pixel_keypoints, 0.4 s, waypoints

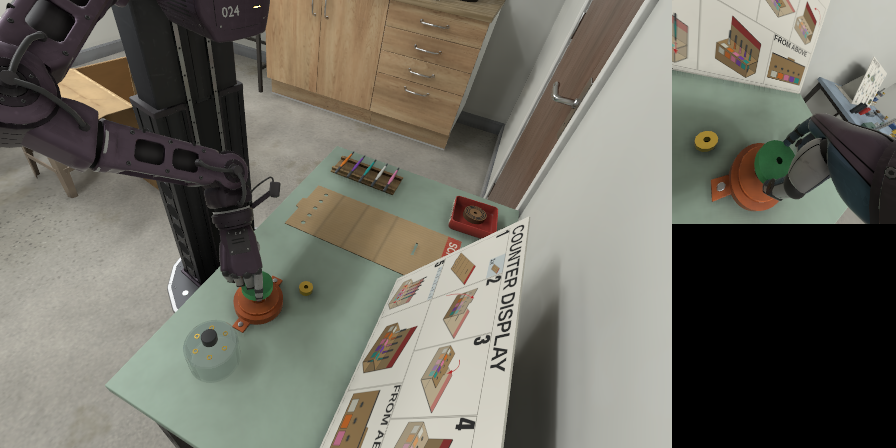R -142 104 633, 0 69 73, 28 70 -66, 32, tips 12 9 105, 13 69 105, 5 38 53, -9 36 47, -18 35 43. Base. Camera 598, 10 -71 -70

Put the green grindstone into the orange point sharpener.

R409528517419579507422604523t501516498i501485498m500500500r500499500l500500500 B500500500
